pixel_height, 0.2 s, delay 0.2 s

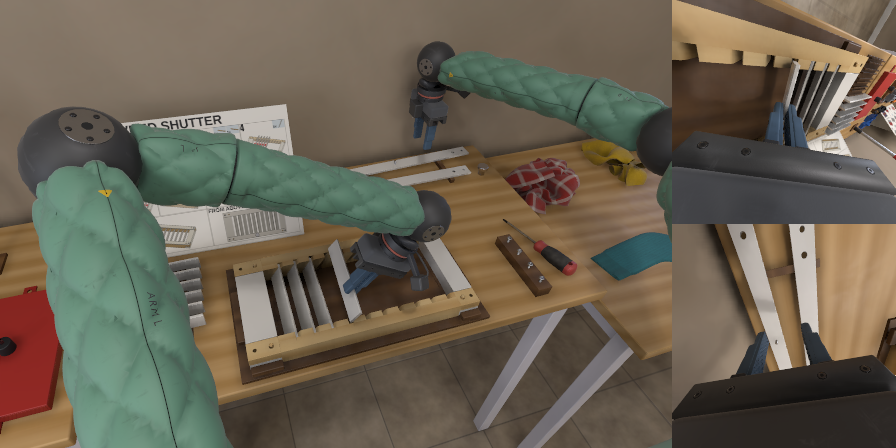R 233 628 967, -1 100 -1, 32 0 -95, 47. L 35 665 507, -57 82 -9, -79 -57 -23, 5. Base. Camera 736, 0 70 72, 100 -1 0

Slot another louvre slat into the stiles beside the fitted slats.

R422138107 L349290064499499500495 B500500500
